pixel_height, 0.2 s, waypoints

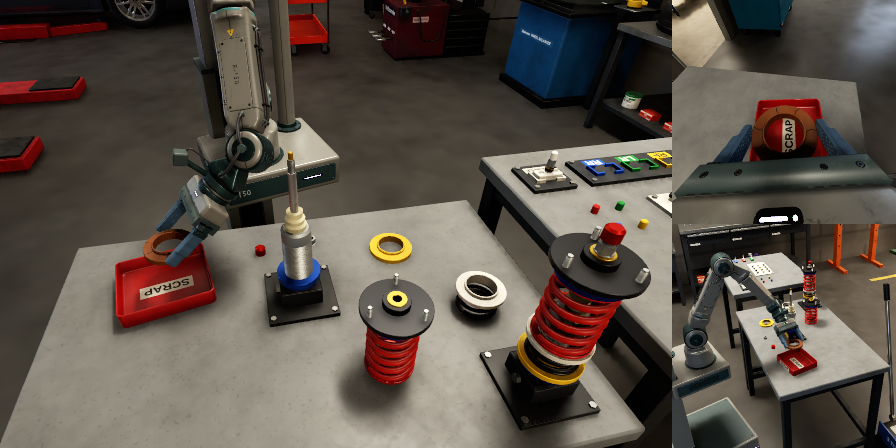R -303 504 588, -69 64 -34, -45 -1 89, 90. Base. Camera 618, 0 62 79, 100 0 0

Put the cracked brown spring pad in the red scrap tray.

R163252088500505500490 B500500500
